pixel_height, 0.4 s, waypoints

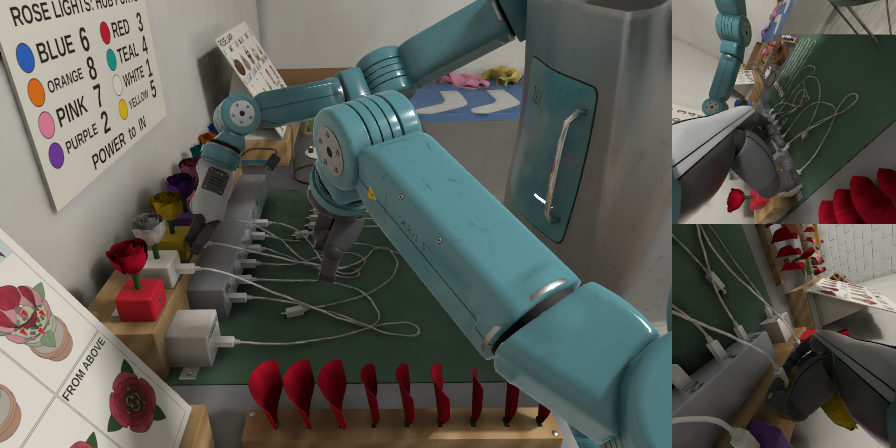R -243 410 694, -46 88 5, 2 7 -100, 6, tips 21 32 107, 18 60 109, 6 45 63. L -23 319 480, -29 96 -1, 2 0 -100, 8, tips 17 -30 106, 18 -63 108, 6 -44 74. Base. Camera 512, -1 48 88, 100 3 0

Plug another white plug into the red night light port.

R249211147498501493504t497498499i499504499m500499507 L293270112499494514501t501501500i499500500m500500500 B500500500
